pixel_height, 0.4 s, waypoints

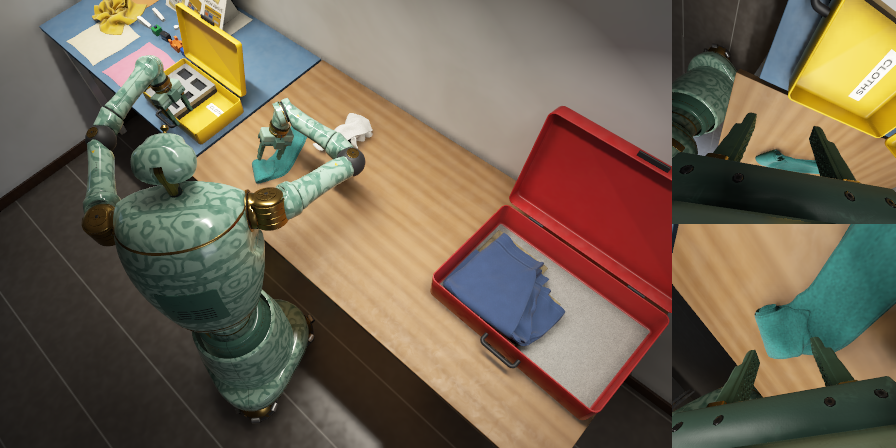R -369 1455 1168, -41 90 -15, 84 44 31, 63. L -677 1363 1304, 23 96 -13, 52 0 85, 66. Base. Camera 1533, -8 86 51, 100 9 0

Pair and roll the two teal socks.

R267156077510500472504
